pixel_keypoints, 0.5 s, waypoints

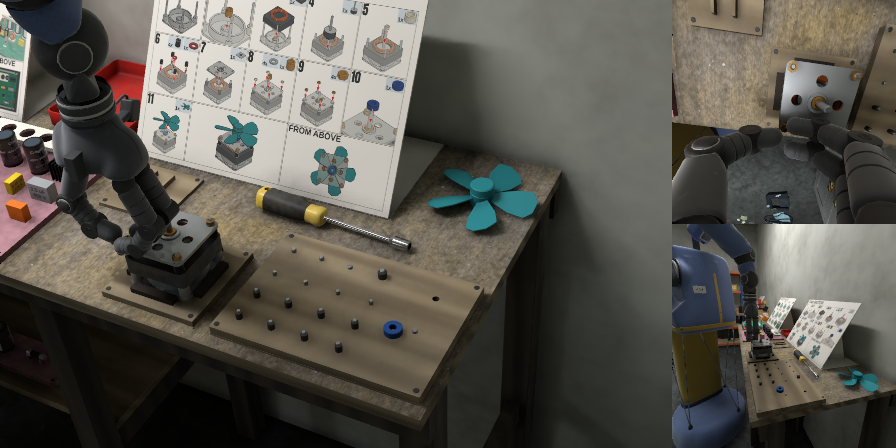R -255 21 1141, 7 79 61, 91 20 -36, 2, tips 0 -13 159, 15 12 160, -15 11 160. Camera 766, -7 -78 -62

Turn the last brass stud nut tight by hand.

R265400501283518503290529500t500507496i500494497m500494498
